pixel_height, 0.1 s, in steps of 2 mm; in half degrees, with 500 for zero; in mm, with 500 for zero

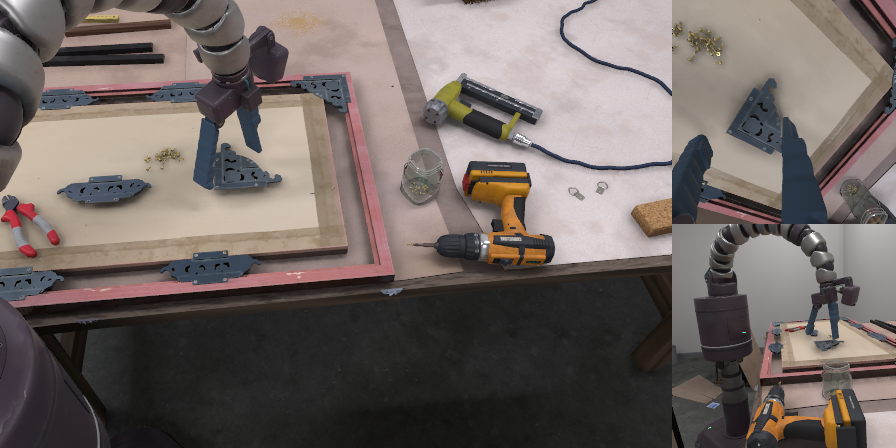R -141 815 843, 9 99 10, 61 -13 78, 116. Camera 1697, 2 78 62, 100 -3 0

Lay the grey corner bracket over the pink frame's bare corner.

R250151431501500500500
